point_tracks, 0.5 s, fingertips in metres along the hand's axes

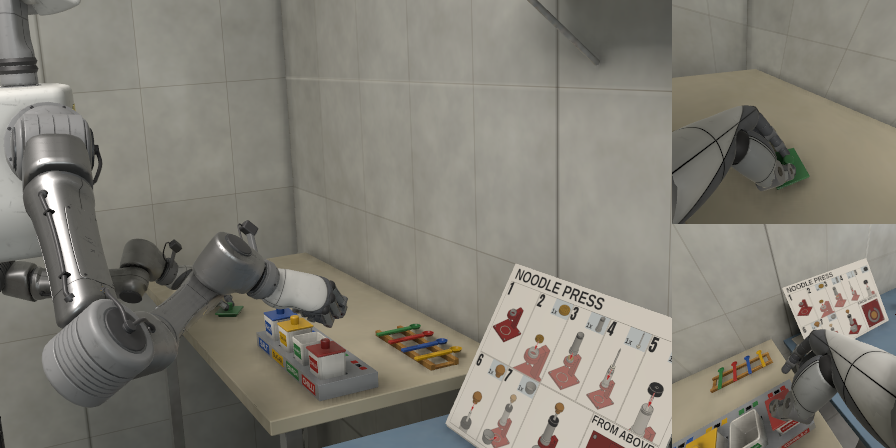R -25 153 1470, 20 50 84, 96 5 -26, 28, tips 14 20 134, 17 81 135, 7 47 80, -11 43 72. L -258 188 1985, 72 69 -7, -27 19 -94, 3, tips 16 -36 134, 17 -64 135, 6 -47 77, -10 -43 68. Base. Camera 612, -6 -98 -21
0: (304.8, 279.8, 1.370)
1: (307.8, 309.2, 1.477)
2: (334.0, 311.3, 1.464)
3 thumb: (0.014, 0.020, 0.134)
4 index: (0.017, 0.081, 0.135)
5 middle: (0.007, 0.047, 0.080)
6 ring: (-0.011, 0.043, 0.072)
10: (189.6, 267.2, 1.993)
11: (223.7, 303.8, 1.974)
12: (227.6, 301.0, 1.996)
13 thumb: (0.016, -0.036, 0.134)
14 index: (0.017, -0.064, 0.135)
15 middle: (0.006, -0.047, 0.077)
16 ring: (-0.010, -0.043, 0.068)
base: (0.000, 0.000, 0.000)

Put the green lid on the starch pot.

0: (304.6, 279.6, 1.370)
1: (307.5, 309.0, 1.477)
2: (334.0, 311.1, 1.464)
3 thumb: (0.013, 0.019, 0.134)
4 index: (0.016, 0.082, 0.135)
5 middle: (0.007, 0.047, 0.081)
6 ring: (-0.011, 0.043, 0.071)
10: (189.5, 246.8, 1.975)
11: (223.5, 283.7, 1.956)
12: (227.1, 281.5, 1.975)
13 thumb: (0.016, -0.042, 0.132)
14 index: (0.018, -0.057, 0.133)
15 middle: (0.007, -0.047, 0.071)
16 ring: (-0.010, -0.044, 0.063)
